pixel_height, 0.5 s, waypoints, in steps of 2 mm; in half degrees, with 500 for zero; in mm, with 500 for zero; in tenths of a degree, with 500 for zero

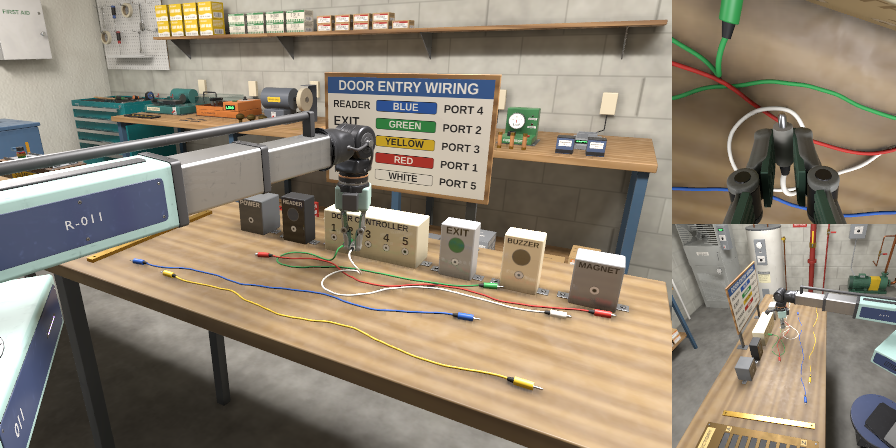R 33 407 982, 0 100 0, 98 0 -20, 11. Base. Camera 1345, 0 35 94, 100 1 0

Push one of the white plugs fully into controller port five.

R392256455500537499489 B500500500
